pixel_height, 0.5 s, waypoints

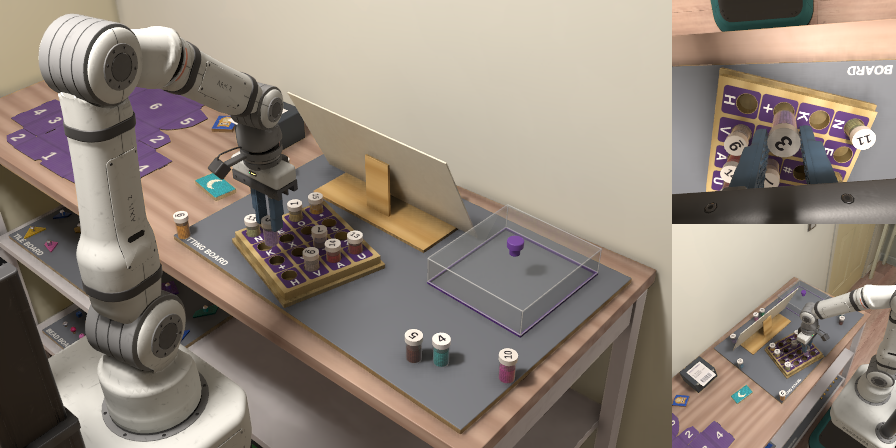R -162 863 1230, -1 100 0, -74 0 67, 28. Base. Camera 996, -3 58 81, 100 5 0

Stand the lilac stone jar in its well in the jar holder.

R285247100500500499496 B500500500
